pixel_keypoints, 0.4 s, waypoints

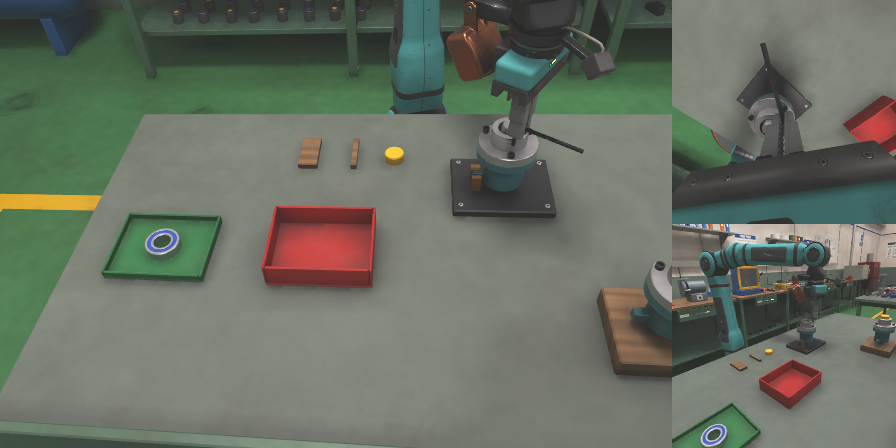R 245 -131 799, 6 68 73, -63 59 -50, 4. Camera 662, -7 -68 -73

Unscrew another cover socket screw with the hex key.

R695252516682362513677374515
